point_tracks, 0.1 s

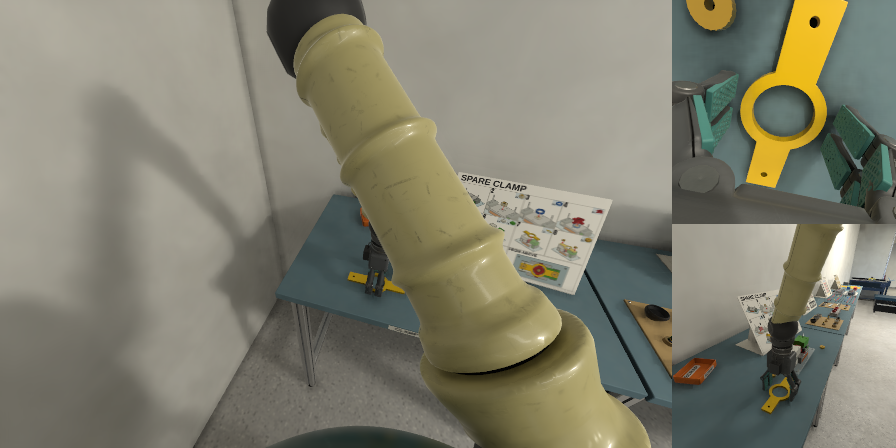R 130 180 858, 0 78 63, -30 60 -74, 88. Base. Camera 698, 0 -78 -63
0: (379.6, 252.6, 0.783)
1: (378.7, 266.9, 0.898)
2: (372.3, 292.4, 0.818)
base: (0.000, 0.000, 0.000)

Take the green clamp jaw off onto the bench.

0: (380.2, 249.9, 0.774)
1: (379.2, 264.4, 0.890)
2: (372.7, 290.1, 0.810)
